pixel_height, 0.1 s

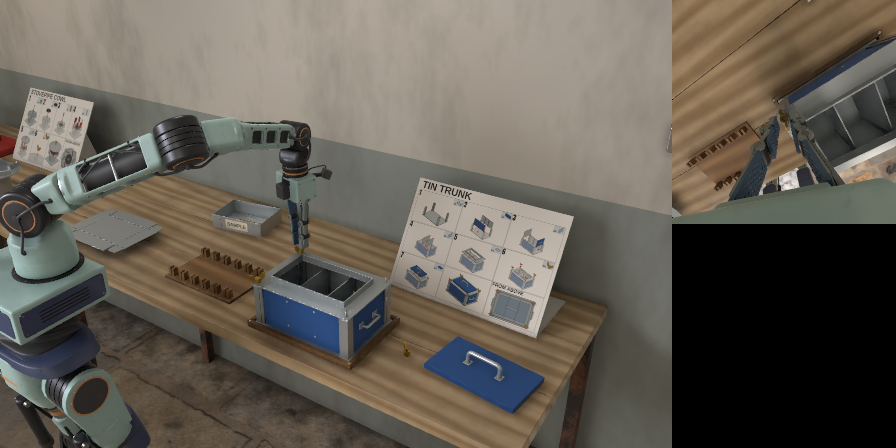R -113 804 1503, 1 100 0, 61 -1 -80, 20. Base. Camera 972, -1 45 89, 100 3 0

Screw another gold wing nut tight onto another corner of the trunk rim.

R299239163500489500500 B500500500
